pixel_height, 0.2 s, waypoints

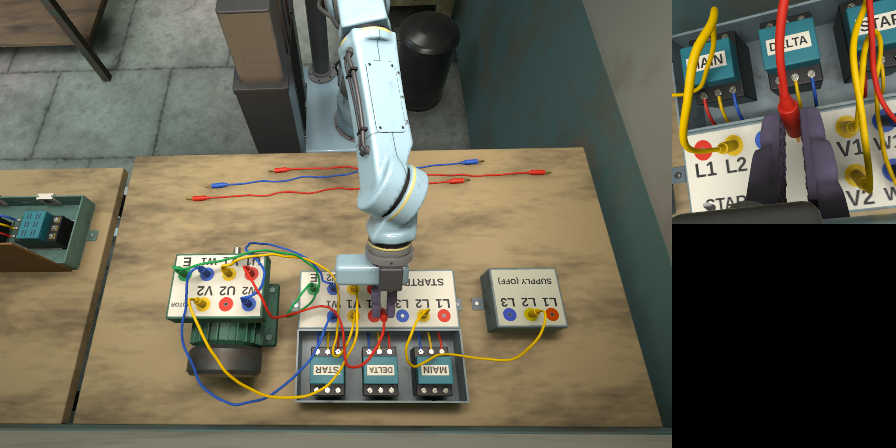R 53 629 129, -1 73 -68, -100 -1 1, 10. Base. Camera 779, -4 92 40, 100 4 0

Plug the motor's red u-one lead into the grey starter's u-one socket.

R379305119500490500490 B500500500
